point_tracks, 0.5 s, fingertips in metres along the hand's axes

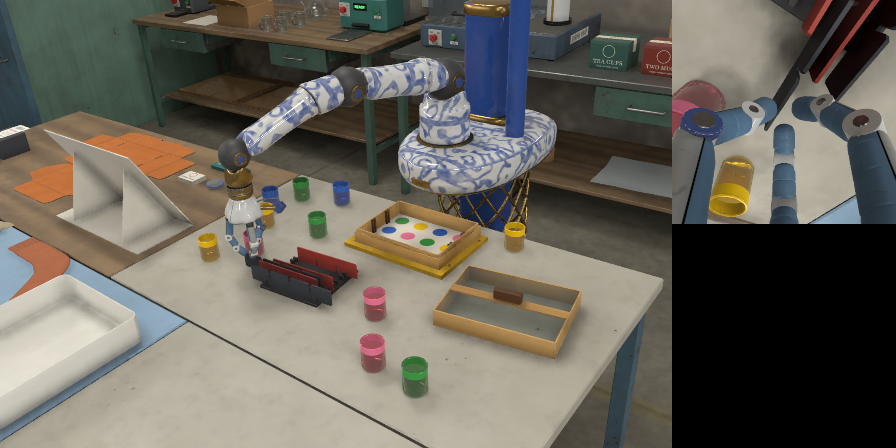R -209 63 1660, 8 87 48, -59 43 -69, 15, tips 0 -15 147, 14 8 147, -13 8 147. Base. Camera 887, -8 -88 -47
0: (242.0, 205.3, 1.602)
1: (254.1, 245.6, 1.672)
2: (244.4, 252.1, 1.648)
3 thumb: (0.000, -0.015, 0.147)
4 index: (0.014, 0.008, 0.147)
5 middle: (-0.013, 0.008, 0.147)
base: (0.000, 0.000, 0.000)

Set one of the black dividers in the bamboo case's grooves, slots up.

0: (243.1, 210.8, 1.609)
1: (253.1, 252.1, 1.674)
2: (247.4, 256.0, 1.659)
3 thumb: (0.000, -0.012, 0.146)
4 index: (0.007, 0.004, 0.147)
5 middle: (-0.006, 0.003, 0.147)
